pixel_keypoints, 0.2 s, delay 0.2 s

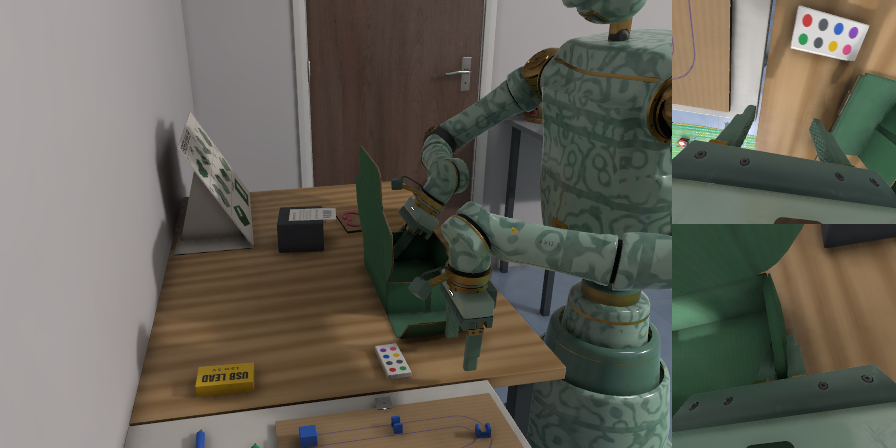R 132 62 1333, -55 80 23, -16 -38 91, 9. L 205 200 956, 1 90 44, -16 -43 89, 76. Base. Camera 595, -3 -93 -38

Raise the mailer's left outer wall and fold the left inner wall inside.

R586482504557548506554542502 L627593504612659504631713504 B500500500
